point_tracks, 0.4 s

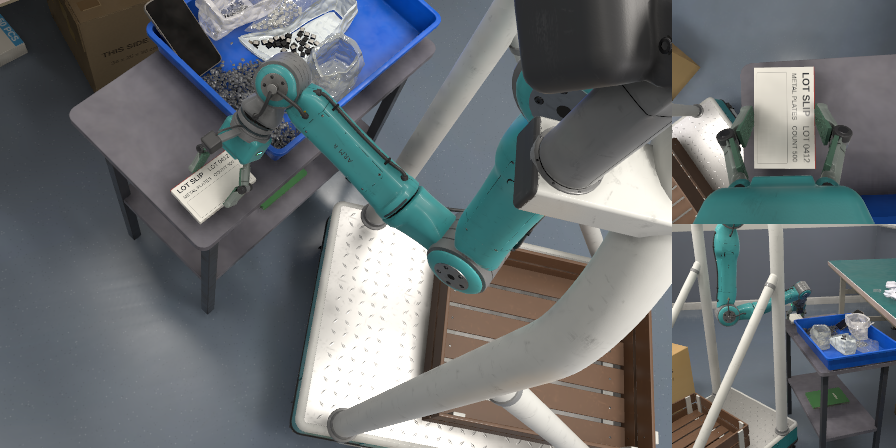R -211 -69 1111, -55 66 51, -70 -70 13, 75. Camera 1726, 19 -36 -91
0: (246.2, 132.5, 1.049)
1: (231.4, 202.3, 1.105)
2: (193.9, 164.2, 1.117)

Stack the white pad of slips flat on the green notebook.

0: (286.9, 162.5, 1.037)
1: (261.9, 226.4, 1.093)
2: (231.9, 191.5, 1.102)
